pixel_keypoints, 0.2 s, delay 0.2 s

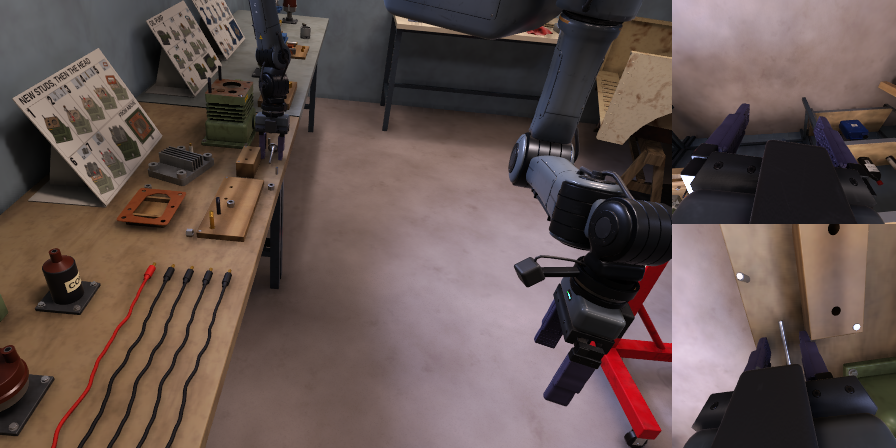R -196 -211 1441, -8 91 41, -100 -9 0, 43. L 285 184 622, -19 84 50, -25 45 -86, 94. Base. Camera 673, 8 -82 -57

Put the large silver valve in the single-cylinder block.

R437334510445394504425391504 B500500500
